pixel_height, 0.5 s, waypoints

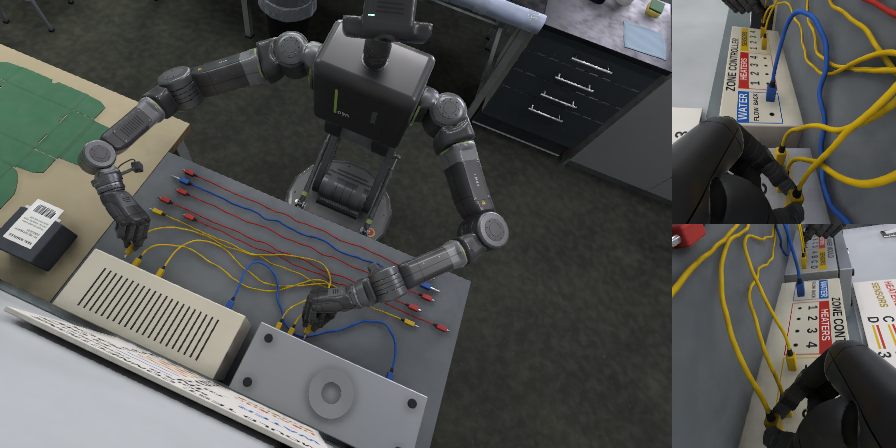R -412 895 325, -17 70 -70, 90 -18 -40, 1, tips 15 35 124, 16 57 125, 7 45 63, -10 43 56, -22 42 51. L 41 893 138, -37 70 -61, 92 17 -35, 1, tips 15 -35 124, 16 -57 126, 7 -45 63, -10 -42 56, -22 -41 51. Base. Camera 951, 11 90 41, 99 -12 0

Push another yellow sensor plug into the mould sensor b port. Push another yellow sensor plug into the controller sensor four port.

R129246056500498500499t501505499i501494498m500499503r500499503l500499502 L308326057499502501499t501488496i502511496m500500500r500501500l501501501 B500500500
